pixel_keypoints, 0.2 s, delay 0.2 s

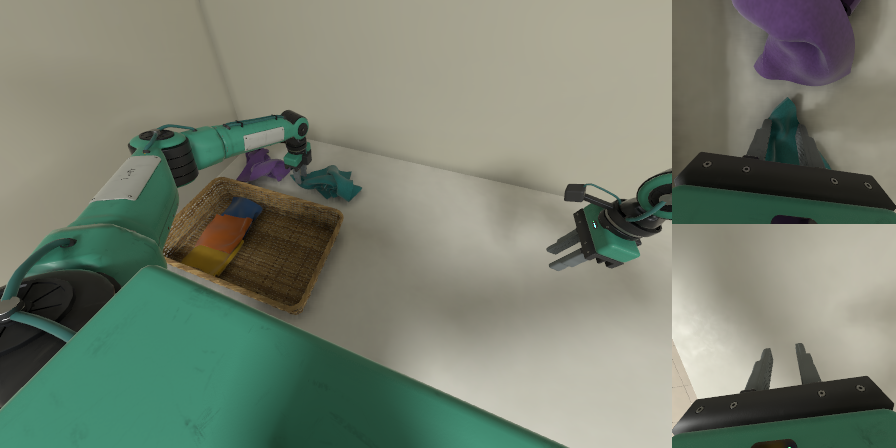R 470 70 517, -13 56 82, 37 -74 57, 32. L -130 -176 907, 0 61 79, 38 -73 56, 34. Base. Head 22 52. Camera 623, 0 -61 -79

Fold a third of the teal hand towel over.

R778501500 L460389503467424499462434506 B500500500
